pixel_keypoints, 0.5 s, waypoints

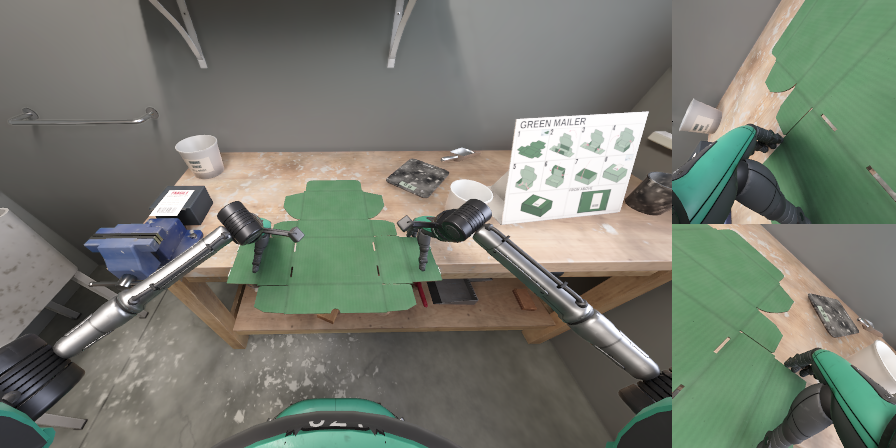R 219 68 611, 0 74 67, 0 -67 74, 96, tips 15 -12 123, 21 106 124, 4 107 125, -13 107 122, -28 104 102. L -205 72 610, -24 72 65, 2 67 -74, 96, tips 15 12 123, 21 -106 124, 4 -106 125, -13 -107 122, -28 -104 102. Base. Head 0 43. Camera 503, 0 -70 -72

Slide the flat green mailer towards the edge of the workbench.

R592479490586555491575511485t500510501i500490501m500497499r500490500l500493504 L425484490419561486429513491t500500500i501504501m502503501 B500500500
